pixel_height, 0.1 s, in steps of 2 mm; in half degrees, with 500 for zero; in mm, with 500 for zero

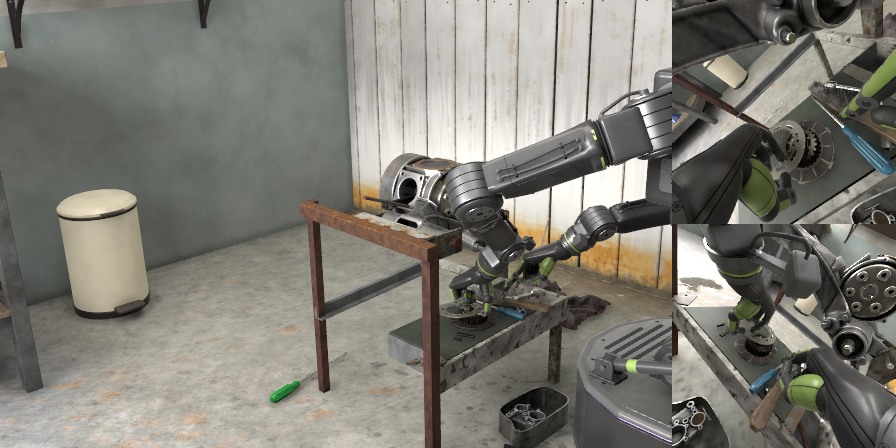R 420 761 1674, -21 98 -5, -88 -16 45, 0, tips 33 78 95, 28 106 124, 5 40 64, -10 37 59, -22 37 55. L 273 785 1618, 0 100 -6, 64 -4 -77, 8, tips 17 -31 106, 18 -62 108, 6 -45 63, -10 -43 56, -22 -42 51. Camera 1060, -2 32 95, 100 5 0

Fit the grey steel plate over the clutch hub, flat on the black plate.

R531291150500500500500t500500500i501504498m500500500r500500500l501500501 L477312138499516498492t502492496i502511494m500500500r500500500l500500500
